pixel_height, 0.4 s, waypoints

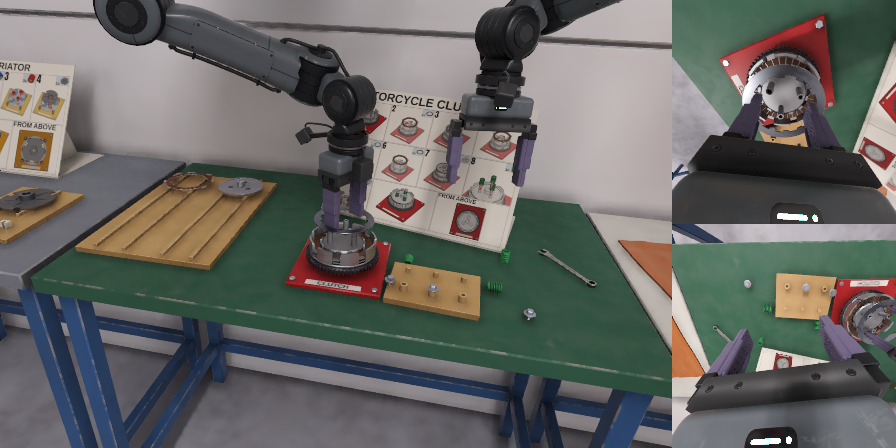R 244 266 692, -1 99 -11, -100 0 3, 94. L 27 379 767, 0 100 0, 66 0 75, 59. Base. Camera 488, 1 46 89, 100 -3 0

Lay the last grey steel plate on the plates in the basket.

R484175222 L343222092500500500505 B500500500
